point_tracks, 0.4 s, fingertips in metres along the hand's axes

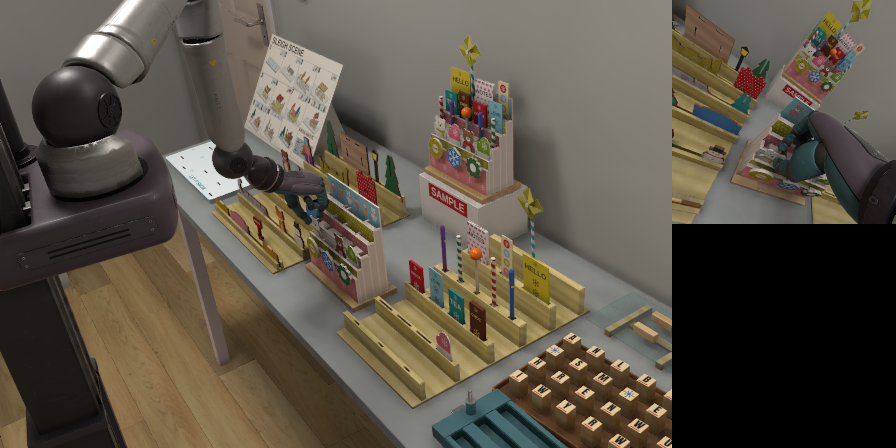R -46 -18 1569, 26 78 57, 88 -44 20, 4, tips 15 33 125, 16 59 126, 6 44 69, -9 40 61, -22 40 55. Base. Camera 917, -13 -85 -51
0: (295.8, 166.8, 1.501)
1: (307.7, 216.8, 1.567)
2: (317.8, 211.8, 1.572)
3 thumb: (0.015, 0.033, 0.125)
4 index: (0.016, 0.059, 0.126)
5 middle: (0.006, 0.044, 0.069)
6 ring: (-0.009, 0.040, 0.061)
7 little: (-0.022, 0.040, 0.055)
base: (0.000, 0.000, 0.000)

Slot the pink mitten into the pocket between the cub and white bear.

0: (314.6, 172.2, 1.430)
1: (322.0, 226.4, 1.491)
2: (334.2, 221.0, 1.498)
3 thumb: (0.015, 0.031, 0.125)
4 index: (0.015, 0.063, 0.125)
5 middle: (0.006, 0.043, 0.073)
6 ring: (-0.009, 0.040, 0.065)
7 little: (-0.022, 0.040, 0.057)
